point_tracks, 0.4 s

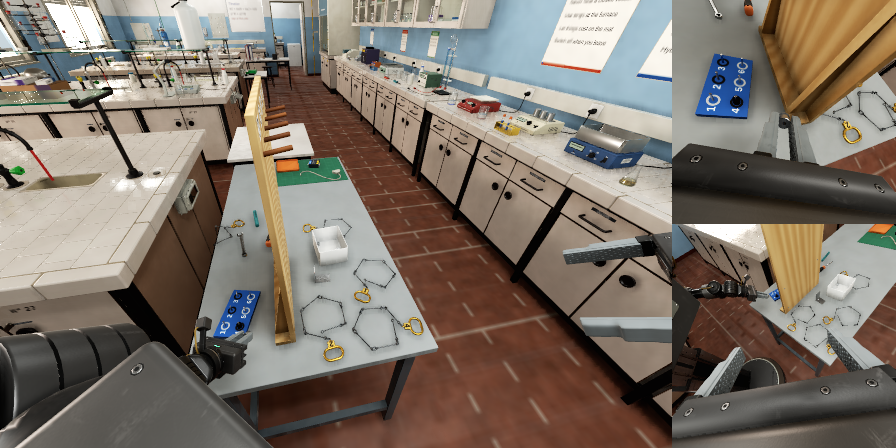R 312 79 325, -72 24 65, 45 -55 70, 110. L -243 299 685, 24 0 97, 97 8 -24, 15. Base. Camera 789, 0 -79 -61
0: (753.0, 275.5, 0.246)
1: (597.1, 329.5, 0.279)
2: (573.4, 253.2, 0.370)
10: (211.4, 359.0, 0.569)
11: (249.2, 337.0, 0.681)
12: (237.7, 334.6, 0.690)
base: (0.000, 0.000, 0.000)

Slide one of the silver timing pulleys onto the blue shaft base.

0: (752.4, 275.2, 0.247)
1: (596.8, 329.3, 0.279)
2: (573.3, 253.0, 0.371)
10: (203.7, 311.5, 0.620)
11: (236.5, 298.8, 0.735)
12: (230.2, 298.4, 0.739)
